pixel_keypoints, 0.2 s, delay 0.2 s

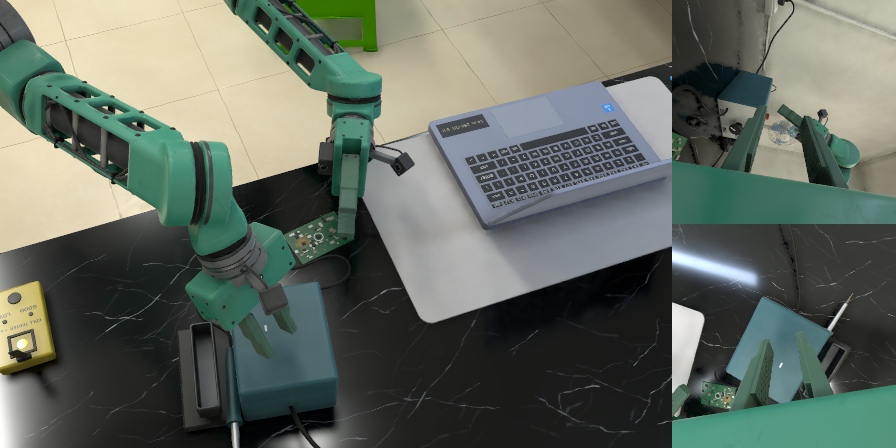R -68 139 872, 30 74 61, -61 63 -47, 30. L 14 -2 985, -6 80 -59, 4 -59 -80, 43. Base. Camera 920, 3 -58 -82

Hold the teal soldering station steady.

R406575506458660503430704504 L518419495488504508494541509
